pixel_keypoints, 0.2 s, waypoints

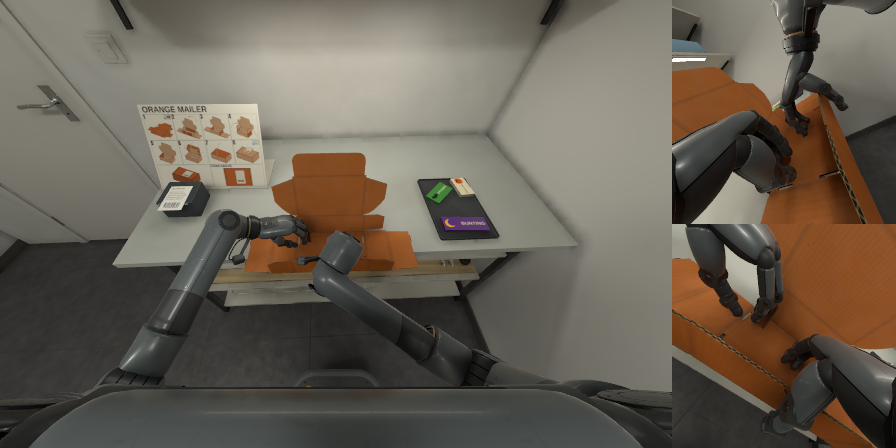R -4 111 679, 0 68 73, -1 -73 68, 80, tips 17 -1 123, 28 96 124, 6 95 123, -16 86 121. L -116 55 693, 37 46 80, -87 49 12, 14, tips 17 -31 124, 25 -62 124, 6 -62 124, -14 -62 120. Base. Head 0 52. Camera 1444, 0 -62 -79

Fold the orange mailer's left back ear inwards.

R498518520498577513498540508t500500500i500497501m500495502r500500500 L450492520467522516474517518t500500500i500500500m500500500r500499500 B500500499 E497496
